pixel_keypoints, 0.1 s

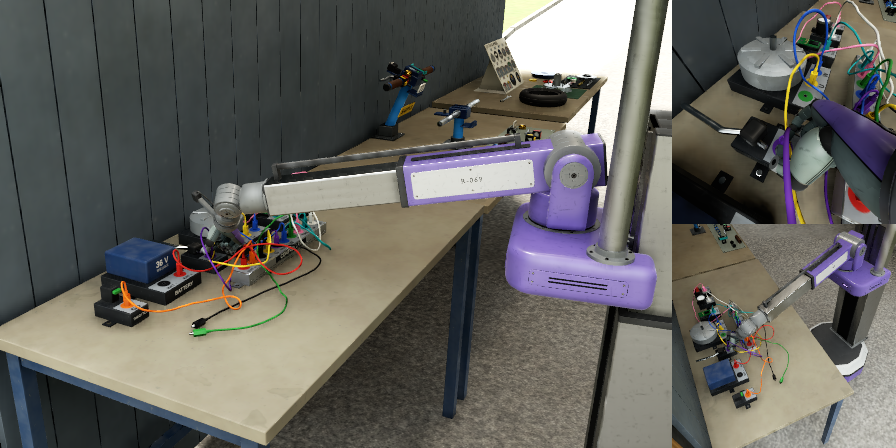R -328 79 1883, -53 78 33, 38 -12 92, 0, tips 20 36 105, 20 58 103, 7 32 70, -8 29 63, -17 31 56. Base. Camera 805, 1 -93 -37

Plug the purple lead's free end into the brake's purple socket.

R396488500371542498377541502t501527478i505476480m500500500r500500500l501500500 B500500500
